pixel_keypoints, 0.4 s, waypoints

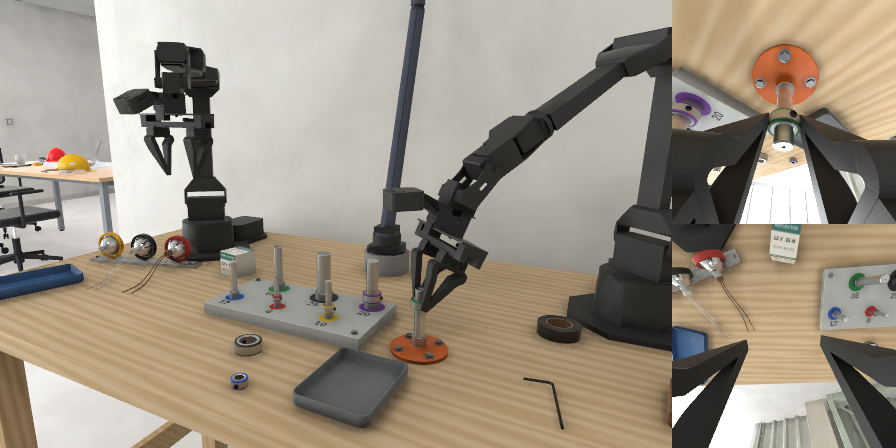R -288 -99 861, -1 98 22, 88 11 -46, 66. L 121 107 661, -40 91 11, 20 21 -96, 27. Camera 326, -1 -98 -22

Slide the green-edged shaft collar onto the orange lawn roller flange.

R340319500 L619535512588656516578638508
